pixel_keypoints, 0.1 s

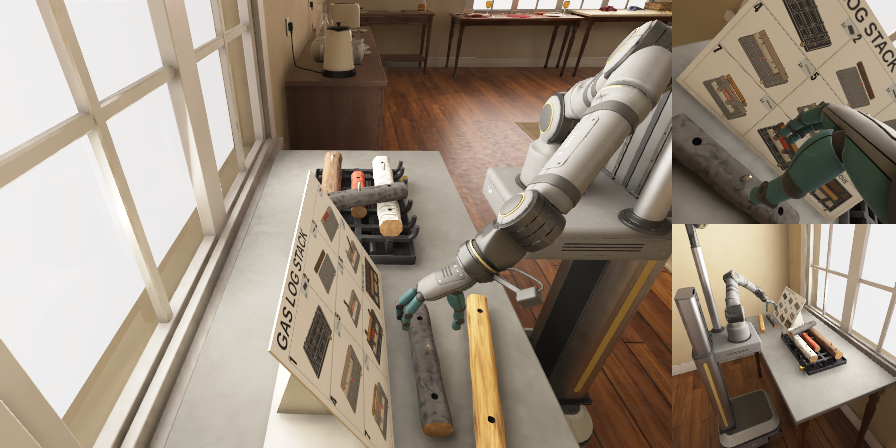R 149 156 606, 1 83 56, -100 -2 5, 66, tips 12 0 105, 17 78 105, 3 79 106. Base. Camera 1373, -1 -83 -56

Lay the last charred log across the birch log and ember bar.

R603590528620673525564671523t500499500i500500500m500500500 B500500500
